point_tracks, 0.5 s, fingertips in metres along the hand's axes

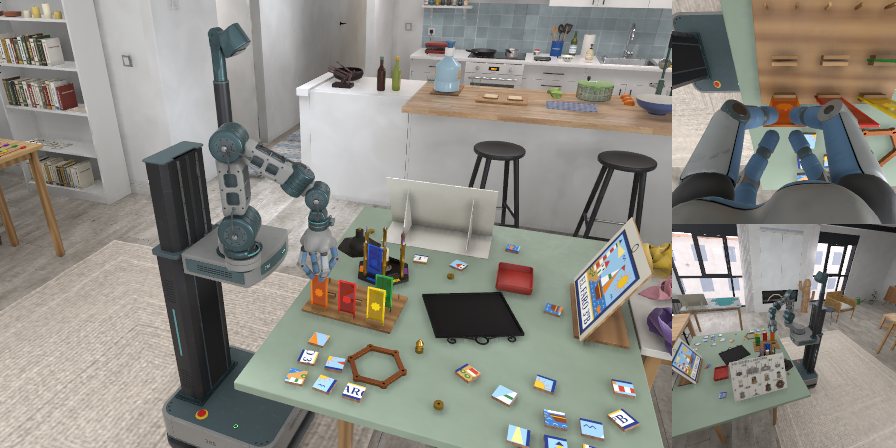R -53 152 1587, 0 89 45, 37 42 -83, 26, tips 0 -23 158, 22 0 157, 0 22 157, -22 0 158. Base. Camera 1801, 0 -89 -45
0: (317.4, 237.7, 1.533)
1: (315.4, 268.0, 1.606)
2: (320.4, 275.3, 1.568)
3 thumb: (0.000, -0.023, 0.158)
4 index: (0.022, 0.000, 0.157)
5 middle: (0.000, 0.022, 0.157)
6 ring: (-0.022, 0.000, 0.158)
base: (0.000, 0.000, 0.000)

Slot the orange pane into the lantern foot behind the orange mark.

0: (317.3, 241.3, 1.539)
1: (316.0, 272.2, 1.608)
2: (319.8, 277.7, 1.579)
3 thumb: (0.000, -0.017, 0.158)
4 index: (0.017, 0.000, 0.157)
5 middle: (0.000, 0.017, 0.157)
6 ring: (-0.017, 0.000, 0.158)
base: (0.000, 0.000, -0.001)
